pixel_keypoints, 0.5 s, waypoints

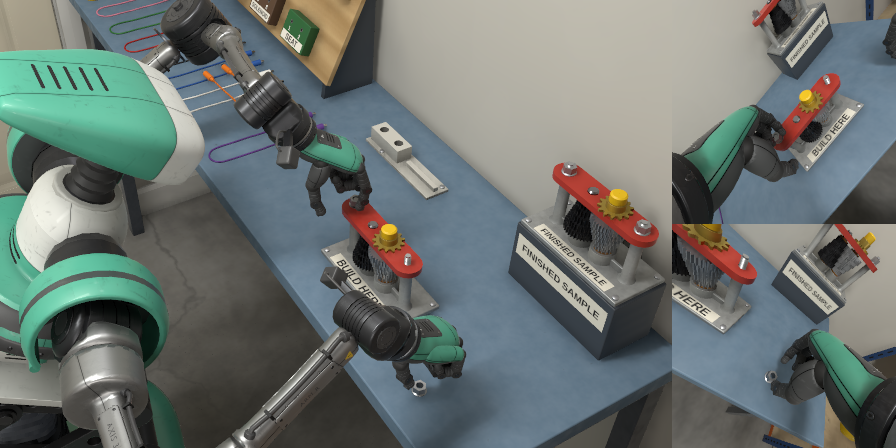R 120 204 1205, 3 72 69, 84 -39 37, 19, tips 15 23 124, 15 70 125, 6 44 75, -10 40 66, -22 40 59. L 5 -28 1341, 0 75 67, -98 13 -14, 27, tips 16 -19 125, 15 -79 126, 6 -44 74, -10 -40 66, -21 -39 59. Base. Camera 1001, 1 -74 -67

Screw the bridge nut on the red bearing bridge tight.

R589634500572729499598708500t500500500i500500500m500500500r500500499l501499499 L500368508487465508514459507t499500500i500505499m500500500r500500499l500500500 B500500500
